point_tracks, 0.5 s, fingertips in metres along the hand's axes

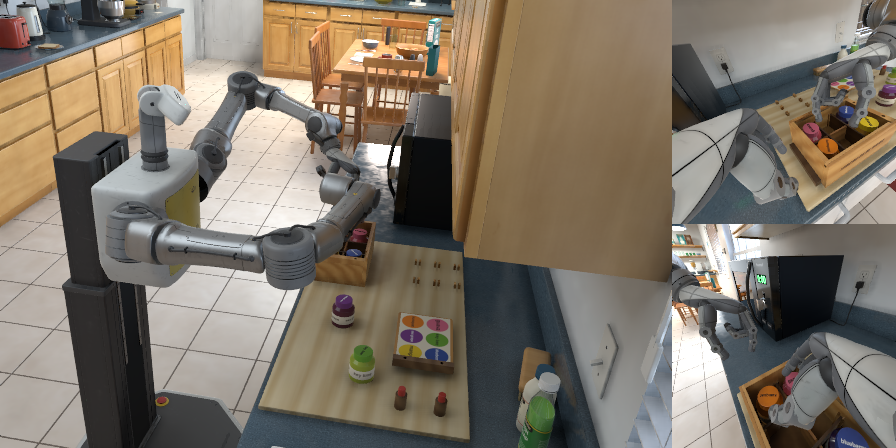R 22 -18 1752, -34 48 81, 87 -18 47, 30, tips 13 19 134, 16 83 136, 7 47 80, -11 44 71. L 13 -79 1874, -19 98 6, -94 -19 27, 24, tips 14 -23 134, 16 -79 136, 7 -47 80, -11 -43 72. Base. Camera 907, 6 -89 -45
0: (358.6, 194.3, 1.655)
1: (335.1, 218.0, 1.741)
2: (350.4, 214.9, 1.764)
3 thumb: (0.013, 0.019, 0.134)
4 index: (0.016, 0.083, 0.136)
5 middle: (0.007, 0.047, 0.080)
6 ring: (-0.011, 0.044, 0.071)
10: (346.7, 156.8, 1.867)
11: (332.2, 195.1, 1.880)
12: (346.2, 197.8, 1.868)
13 thumb: (0.014, -0.023, 0.134)
14 index: (0.016, -0.079, 0.136)
15 middle: (0.007, -0.047, 0.080)
16 ring: (-0.011, -0.043, 0.072)
base: (0.000, 0.000, 0.000)

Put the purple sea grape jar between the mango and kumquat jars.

0: (356.3, 211.9, 1.545)
1: (334.7, 235.6, 1.638)
2: (352.9, 233.5, 1.655)
3 thumb: (0.013, 0.018, 0.134)
10: (346.7, 156.8, 1.866)
11: (332.2, 195.1, 1.879)
12: (346.2, 197.8, 1.867)
14 index: (0.016, -0.079, 0.135)
15 middle: (0.006, -0.047, 0.080)
